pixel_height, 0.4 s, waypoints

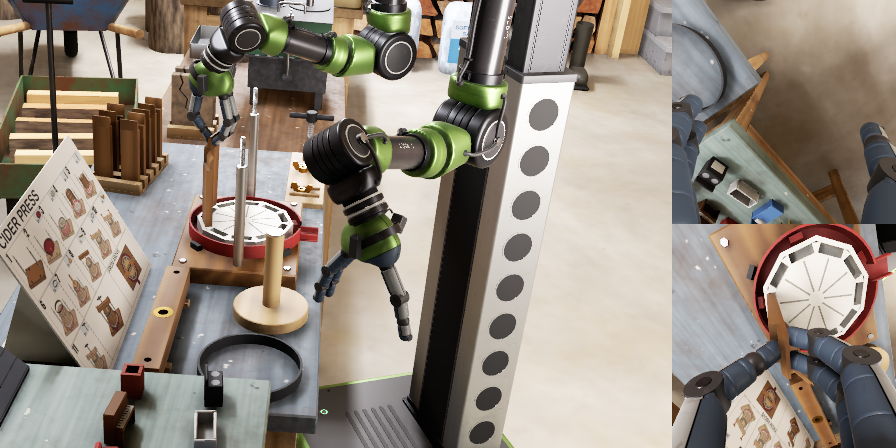R -186 673 1707, 8 100 -3, 94 -8 -32, 1, tips 0 -9 144, 12 9 146, -12 8 146. L 98 695 1129, 0 100 0, 77 0 -64, 126, tips 0 75 145, 12 -74 147, -12 -74 147. Base. Camera 905, 4 44 90, 100 -8 0

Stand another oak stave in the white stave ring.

R214139225500497500499t500522489i500482490m500480490 L363309211 B500500500
